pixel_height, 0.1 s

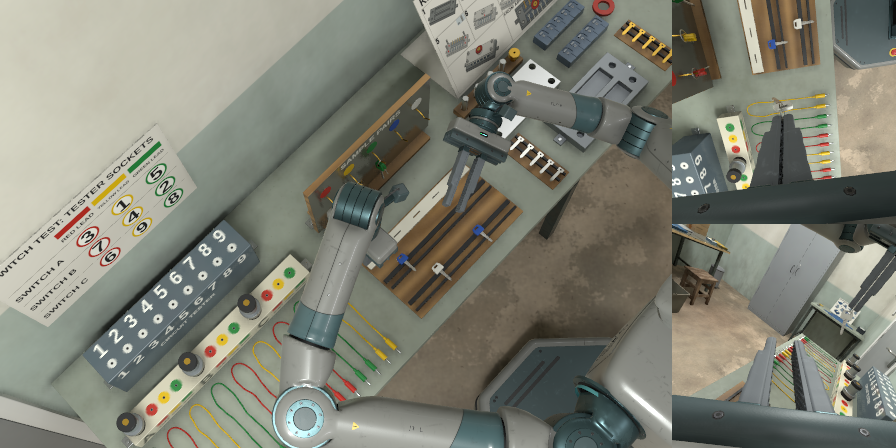R 113 1575 617, -37 11 -92, -87 -39 30, 20. L -65 1491 481, 0 100 0, 71 0 -70, 1. Base. Camera 1813, -8 94 34, 100 8 0

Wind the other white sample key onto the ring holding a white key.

R456213203537484500500 L360260322499500500499 B500500500
